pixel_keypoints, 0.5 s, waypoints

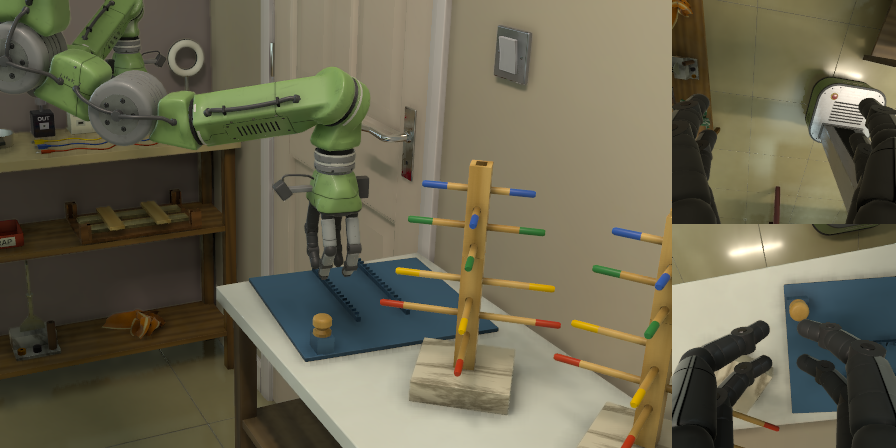R -7 60 1409, -3 94 34, -31 -34 89, 24, tips 18 -20 146, 18 20 147, -18 20 147, -18 -20 146. L -467 -243 2117, -3 94 35, 55 31 -78, 126, tips 18 74 147, 18 -74 147, -18 -74 147, -18 74 147. Base. Camera 712, 3 -94 -35

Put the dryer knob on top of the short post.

R488504532493621531479603531t500501500i500500500m500500500r500500500 L292261500 B500500500
